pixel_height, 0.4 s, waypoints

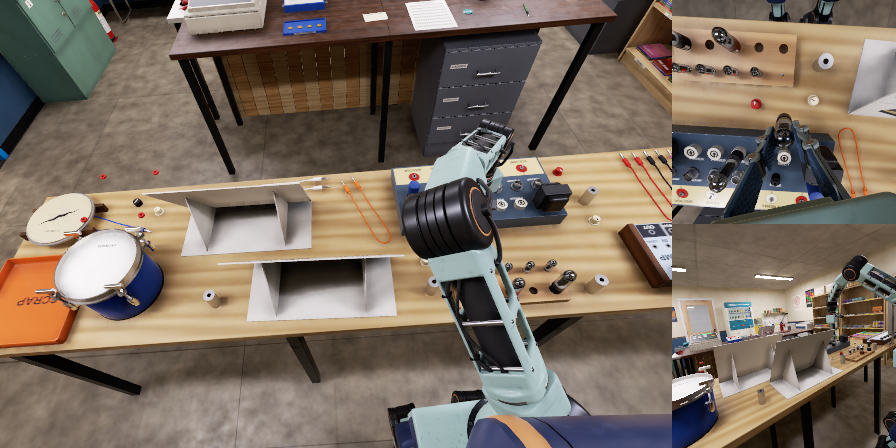R 290 779 547, 2 100 1, -93 2 -36, 29. Base. Camera 945, -5 82 57, 100 6 0

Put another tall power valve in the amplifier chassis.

R460218166500500500492 B503436491
